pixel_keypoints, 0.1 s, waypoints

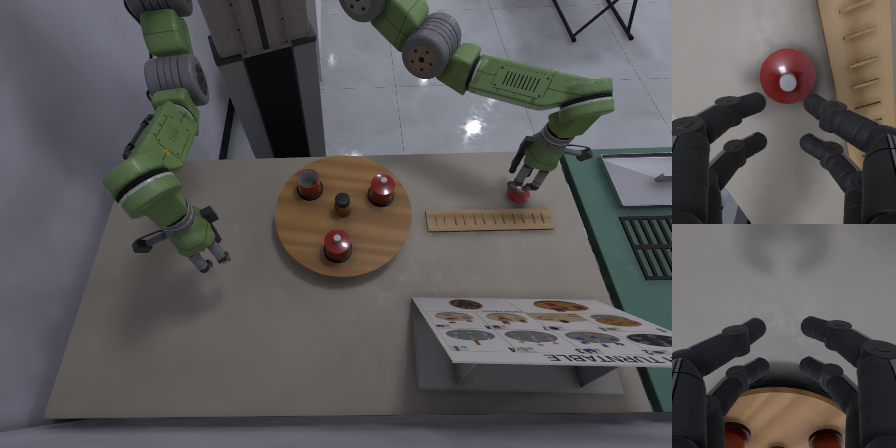R -258 55 677, 3 43 90, -51 -77 39, 26, tips 18 -21 147, 18 21 147, -18 21 147, -18 -21 147. L 467 -117 823, 3 43 90, -33 86 -40, 28, tips 19 22 147, 18 -22 147, -18 -22 147, -18 22 147. Base. Camera 774, -3 -43 -90

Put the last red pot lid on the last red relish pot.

R351502500379549502373527498t500501500i500500500m500499500r500501500 L702402536677456530679430533t500500500i500500500m500500500r500500500 B500500500
